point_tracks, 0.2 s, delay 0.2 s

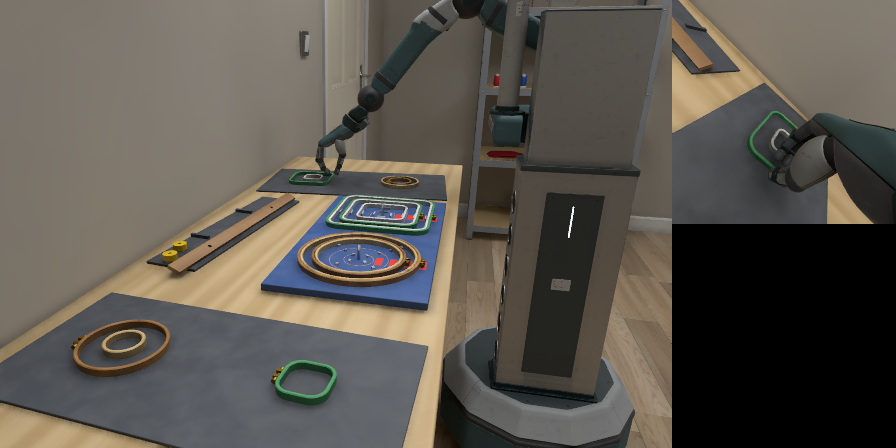R -13 -160 1510, 1 95 31, -98 -4 17, 13, tips 15 33 124, 21 61 125, 4 61 125. Base. Camera 400, 0 -94 -34
0: (330.1, 128.5, 1.473)
1: (336.1, 169.3, 1.507)
2: (325.2, 169.0, 1.513)
3: (0.015, 0.033, 0.124)
4: (0.021, 0.061, 0.125)
5: (0.004, 0.061, 0.125)
base: (0.000, 0.000, 0.000)

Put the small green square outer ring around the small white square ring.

0: (331.6, 135.8, 1.480)
1: (337.2, 176.3, 1.514)
2: (326.2, 175.8, 1.520)
